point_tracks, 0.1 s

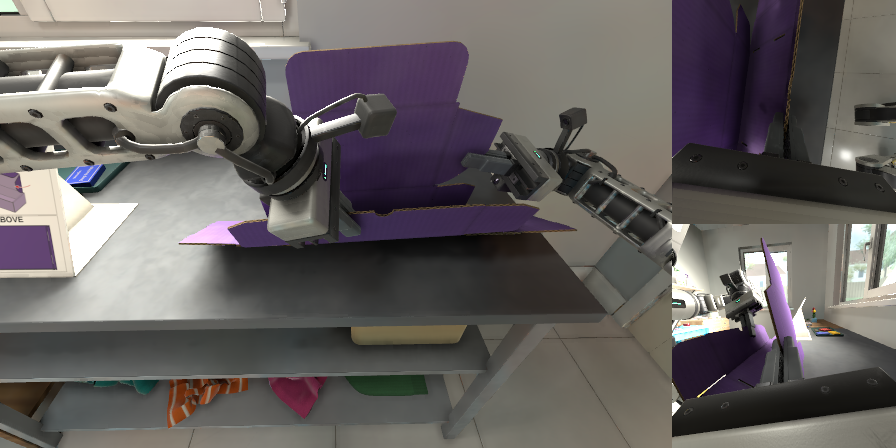R 204 -101 445, -96 -8 -26, -10 -78 62, 3. L 17 -1 357, 45 39 80, -3 90 -43, 4. Base. Head -9 40. Camera 353, 0 -77 -64
0: (531.6, 166.9, 0.475)
1: (472.2, 161.7, 0.438)
2: (466.4, 152.2, 0.452)
10: (293.0, 169.3, 0.261)
11: (348.8, 231.3, 0.352)
12: (348.9, 213.3, 0.362)
base: (0.000, 0.000, 0.000)
head: (-0.158, 0.696)

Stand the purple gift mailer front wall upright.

0: (526.0, 166.3, 0.485)
1: (464.1, 152.9, 0.456)
2: (459.8, 146.9, 0.471)
10: (299.7, 179.8, 0.289)
11: (349.6, 243.6, 0.372)
12: (349.8, 230.3, 0.383)
